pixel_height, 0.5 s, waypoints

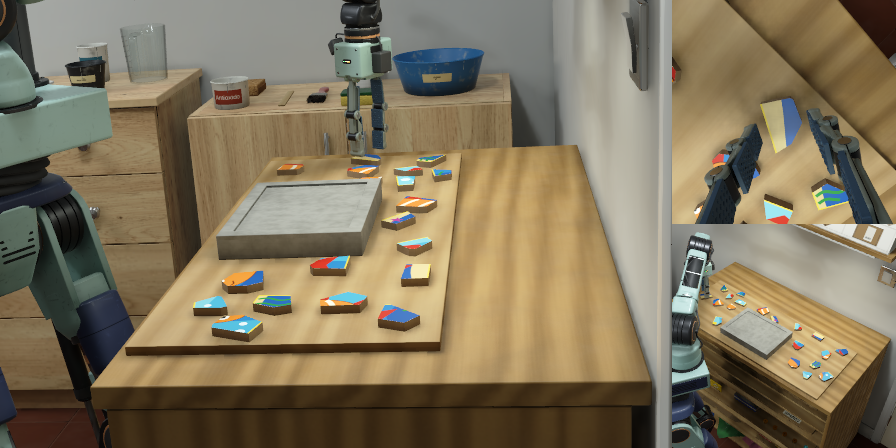R 26 438 1967, -1 100 1, 63 0 78, 53. Base. Camera 491, -2 29 96, 100 7 0

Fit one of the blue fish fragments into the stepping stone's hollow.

R367147039
